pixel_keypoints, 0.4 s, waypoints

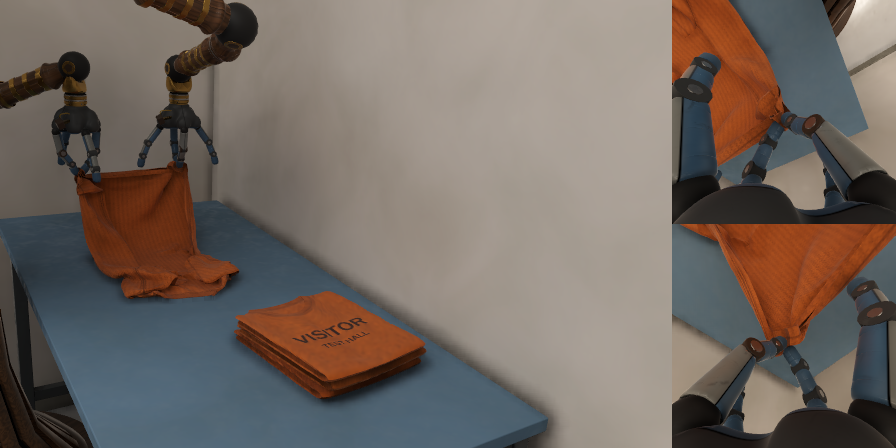R -488 -195 2042, -7 95 30, -48 -29 83, 0, tips 0 -7 180, 115 0 177, 0 12 177, -116 0 177. L -731 -157 1864, -7 95 29, -72 15 -68, 0, tips 0 7 180, 116 0 177, 1 -12 179, -116 0 177. Base. Camera 1489, 7 -95 -30

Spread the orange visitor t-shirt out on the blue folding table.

R339360517340417517339414517t500531476i500500500m500462470r500500500 L240370525238432525245431524t500468476i500500500m499543466r500500501 B500500500
